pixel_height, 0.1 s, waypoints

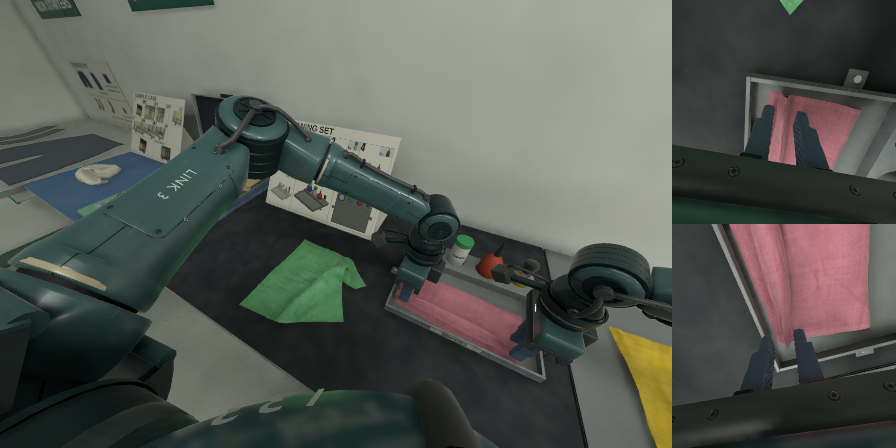R 334 432 173, 0 100 0, 56 0 83, 22. L 160 434 290, -1 100 1, 56 0 83, 22. Base. Camera 475, 0 64 77, 100 0 0

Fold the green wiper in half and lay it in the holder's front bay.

R532333089500499500500 L411277087500500500500 B500500500
